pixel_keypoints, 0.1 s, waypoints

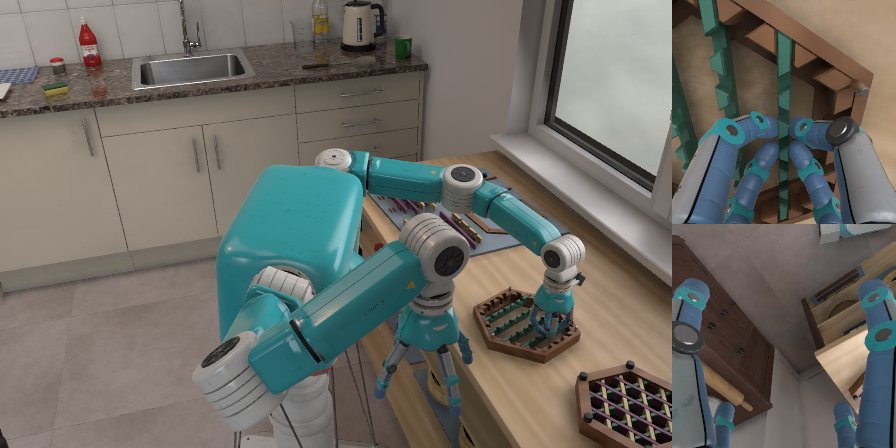R 127 213 870, 3 86 51, 90 -24 36, 126, tips 0 -73 123, 72 0 123, 0 72 123, -72 0 123. L 493 246 1420, 3 86 51, 99 5 -15, 13, tips 0 13 123, 13 0 123, 0 -14 123, -13 0 123. Base. Camera 974, -3 -86 -51

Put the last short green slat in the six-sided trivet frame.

R591621501543747500629695501t500500500m500500500 L718595499720657499701655500t500507500i507500500m500493500r493500500 B500500500
